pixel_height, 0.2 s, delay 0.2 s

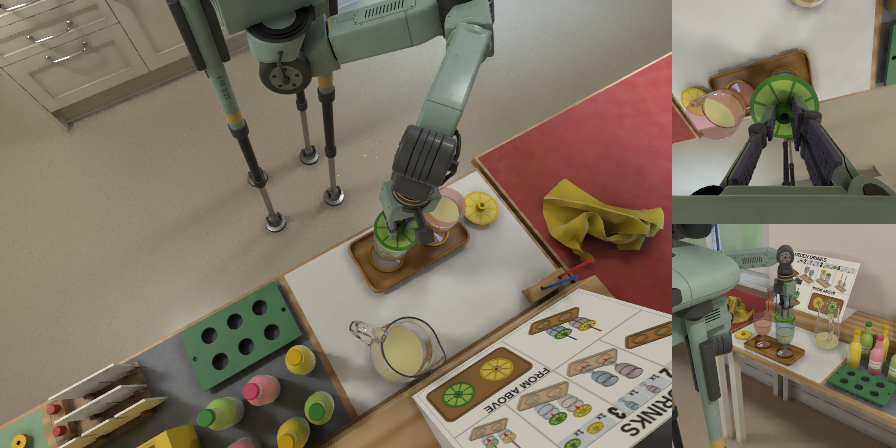R 113 691 276, 0 100 0, -97 0 -25, 20. Base. Camera 905, -1 93 37, 100 1 0

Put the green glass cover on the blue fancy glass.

R397225206500500500492 B500500500
